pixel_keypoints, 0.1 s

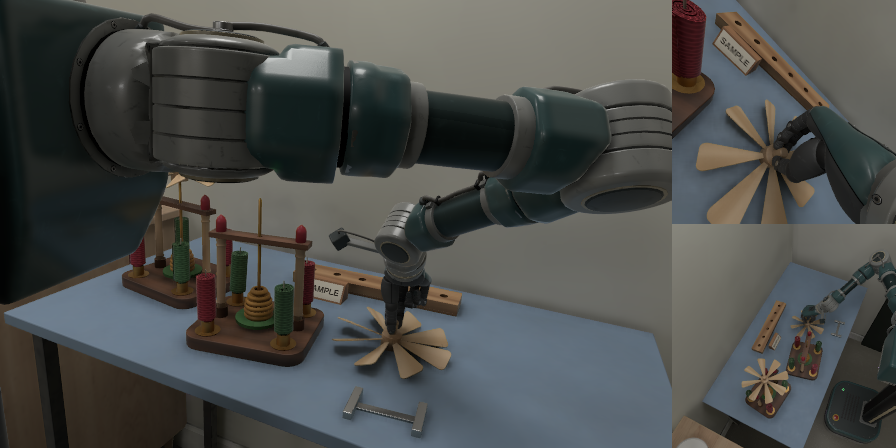R 100 173 861, -5 96 28, 25 -26 93, 8, tips 15 32 124, 23 54 125, 6 56 125, -10 40 59, -21 40 53. Base. Camera 1248, 6 -96 -28

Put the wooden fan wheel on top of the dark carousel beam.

R563530493556631498558624490t499508498i499497499m500495498r500501498l500501498 B500500500
